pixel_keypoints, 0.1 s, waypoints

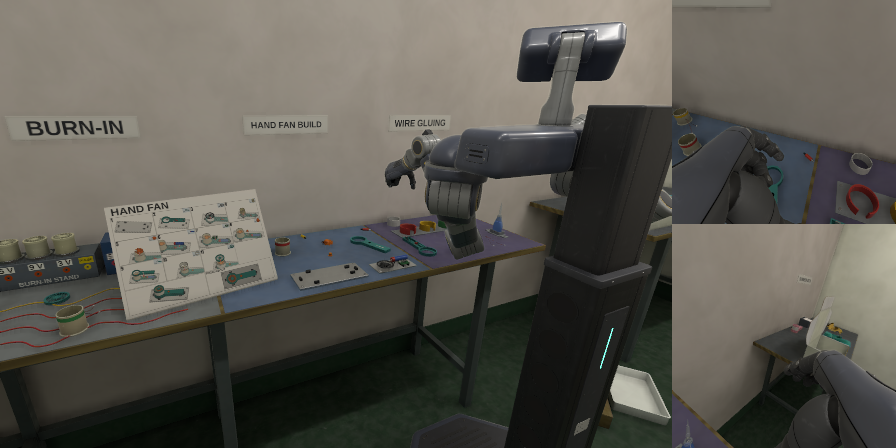R 782 -216 1272, -8 64 77, 73 -48 48, 96, tips 15 -12 123, 21 106 124, 4 106 125, -13 107 122, -28 104 102. L 232 -143 1268, 26 60 76, 87 20 -45, 53, tips 15 0 124, 16 -92 125, 6 -44 74, -10 -40 67, -21 -39 59. Base. Camera 533, 1 -95 -32

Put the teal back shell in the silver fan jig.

R732369500706420500720400500 L565404505574442511558439501t500494500i500506500m500500500r500500499l499500501 B500499500
